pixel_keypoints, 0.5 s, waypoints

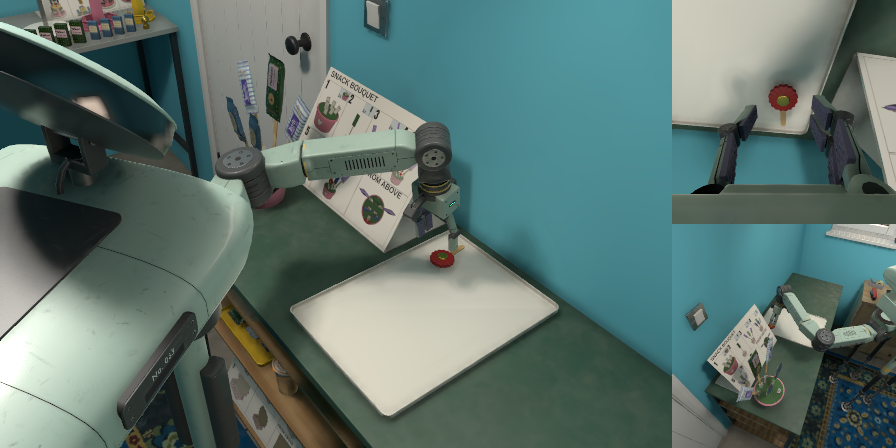R 219 24 1335, 16 69 71, -67 -45 59, 68. Base. Camera 923, 0 -79 -61

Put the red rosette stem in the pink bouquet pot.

R600488535619557534588529533 B500500500
